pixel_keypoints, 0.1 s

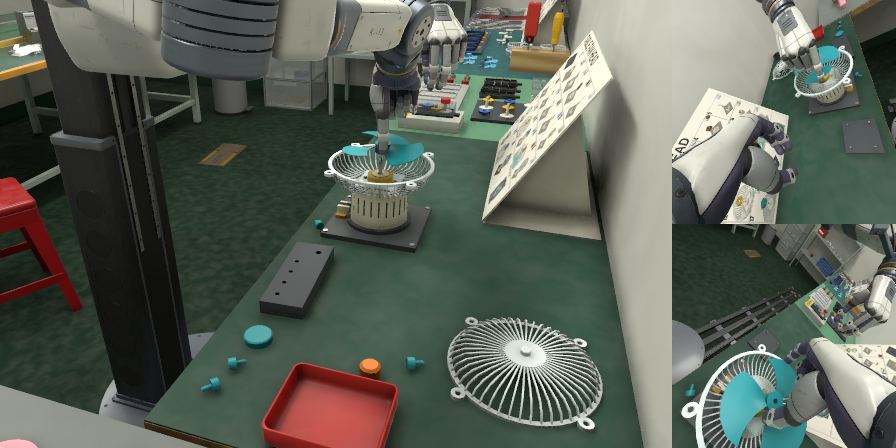R 78 -145 908, 1 88 47, 8 -47 88, 52, tips 16 1 125, 15 92 125, 7 45 64, -10 42 58, -22 41 53. L 186 -280 1074, 0 88 47, -19 -47 86, 24, tips 15 -27 124, 24 -66 126, 7 -67 125, -10 -41 66, -21 -39 60. Base. Camera 459, 0 -88 -48

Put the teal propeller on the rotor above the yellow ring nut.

R547259504545378510545361496t500507501i501492501m500500500r500499500l500500500 L599187500590280502599289497t500500500i500500500m500500500r500500500l500500500 B500500500
